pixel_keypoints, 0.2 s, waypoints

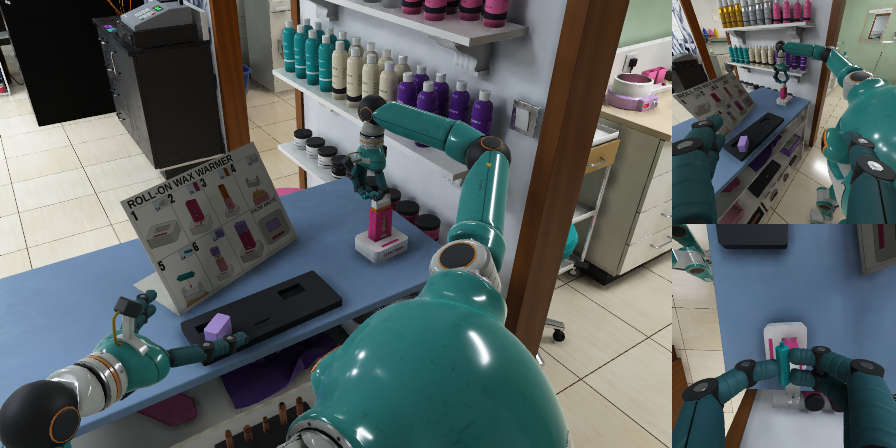R 86 -69 1422, 0 85 53, -60 -43 68, 8, tips 0 -14 129, 12 12 130, -12 12 130. L -196 132 744, 39 -24 89, 91 27 -33, 126, tips 0 75 145, 12 -74 147, -12 -74 147. Base. Camera 1752, -1 -84 -54

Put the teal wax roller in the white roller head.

R543391518543456519538452515t500501499i500497499m500499499 B500500500
